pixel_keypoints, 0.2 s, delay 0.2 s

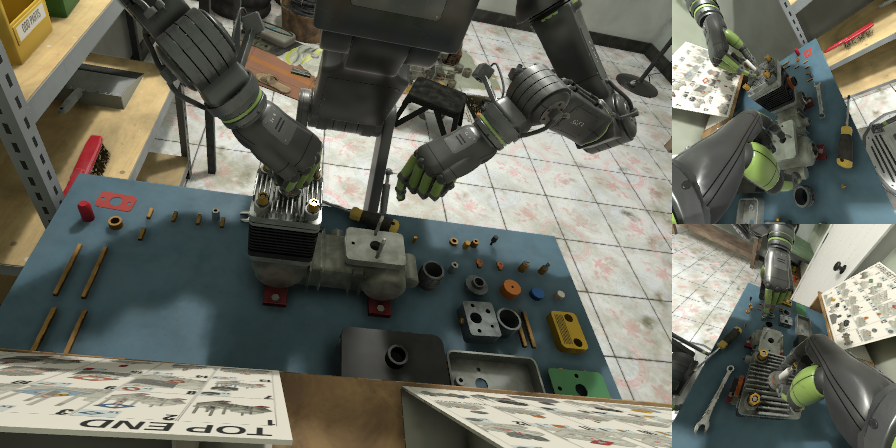R -65 -65 628, -12 49 86, 95 32 -5, 6, tips 9 33 123, 17 61 126, 6 45 63, -10 43 56, -22 41 51. L 144 -53 728, -18 64 74, 94 -12 32, 39, tips 15 -10 124, 15 -84 125, 7 -43 74, -10 -40 66, -21 -39 60. Base. Camera 662, 18 -65 -74

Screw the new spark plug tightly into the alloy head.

R455346499447429499459437498t518525490i503475489m500500500r500499500l500500500 L611366500600449500569454500t500501501i500500500m500500499r500500499l500500500 B500500500
